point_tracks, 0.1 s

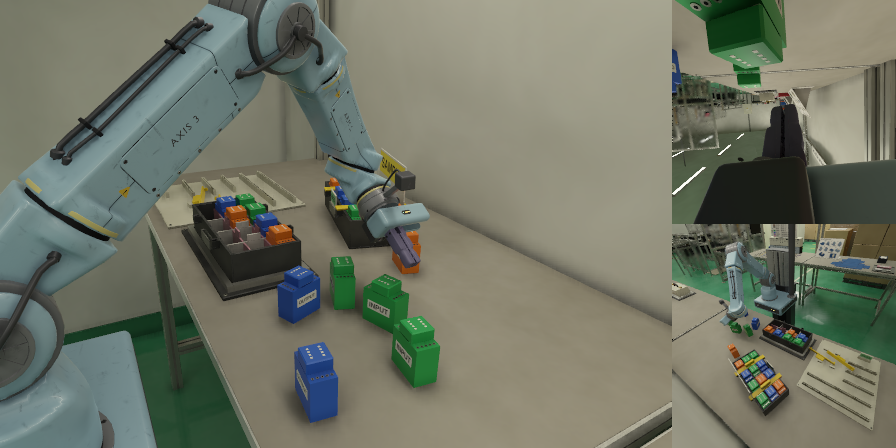R 113 53 728, 43 81 -39, 78 -13 61, 1. Base. Camera 441, 1 -93 -38
0: (372.3, 196.2, 0.775)
1: (403.5, 258.7, 0.722)
2: (413.0, 256.3, 0.735)
base: (0.000, 0.000, 0.000)

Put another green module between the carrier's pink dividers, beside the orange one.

0: (374.4, 193.5, 0.773)
1: (391.8, 261.0, 0.714)
2: (420.1, 254.1, 0.745)
